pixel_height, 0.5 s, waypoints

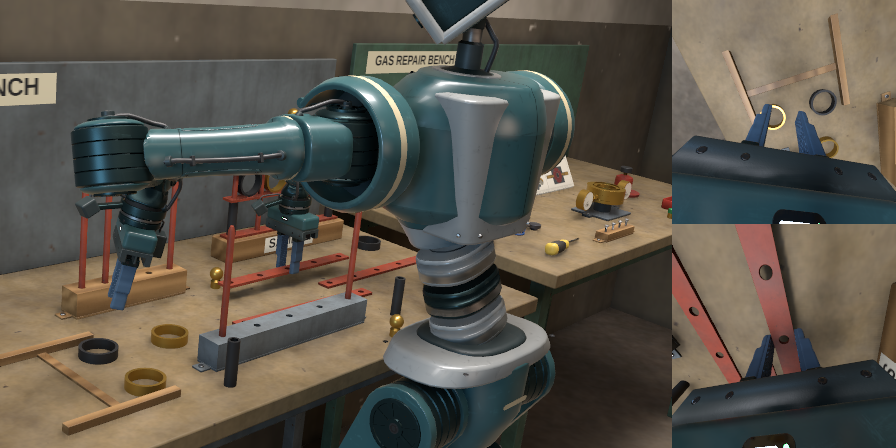R -25 657 1838, 0 100 0, -73 0 68, 30. L -271 549 1311, -20 98 -6, -30 0 95, 34. Base. Camera 700, 3 29 96, 99 -12 0

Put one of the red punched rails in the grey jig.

R309217190500500500470 L116295152500500500500 B500500500
